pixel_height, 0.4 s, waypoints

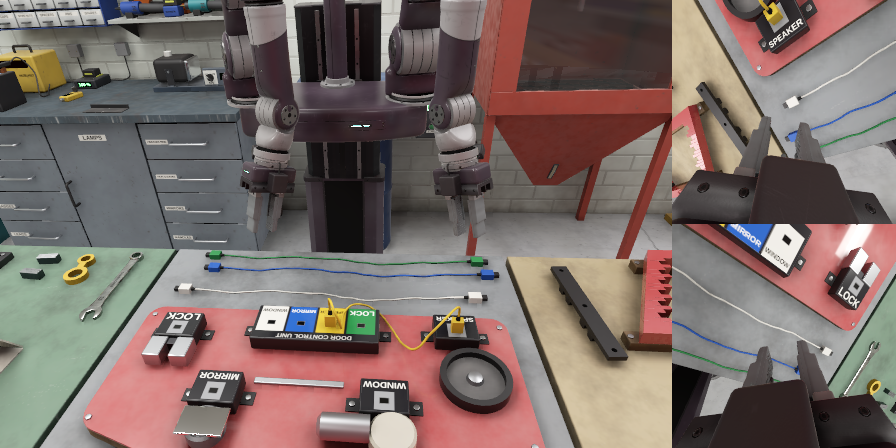R -169 451 740, -22 94 -26, -77 -33 -55, 32. L 233 451 696, 17 94 -28, -64 32 70, 32. Base. Camera 618, -2 52 85, 100 5 0

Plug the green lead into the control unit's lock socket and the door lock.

R233222132536468531500 L471227131530533464500
